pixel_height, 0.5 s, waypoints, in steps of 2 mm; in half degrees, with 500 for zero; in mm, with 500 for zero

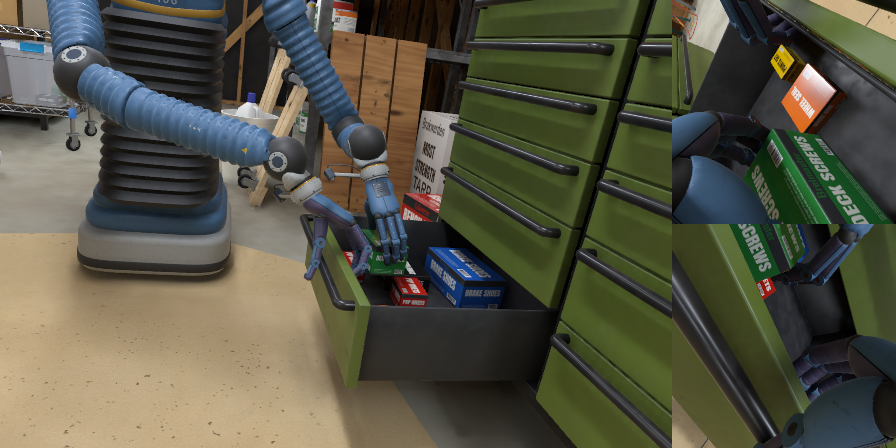R 43 399 918, 9 91 -40, 98 -1 20, 67, tips 15 -1 145, 23 81 142, 6 82 142, -11 82 137. L 158 398 1104, 24 95 18, -27 -12 96, 113, tips 15 23 140, 23 -104 142, 6 -105 142, -11 -104 138. Camera 692, 4 31 95, 99 -13 0

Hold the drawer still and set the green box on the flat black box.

R329272146500501501485t501522503i499482497m500489498r500495499 L404238145500510499485t501469507i499522500m500513499r500504500
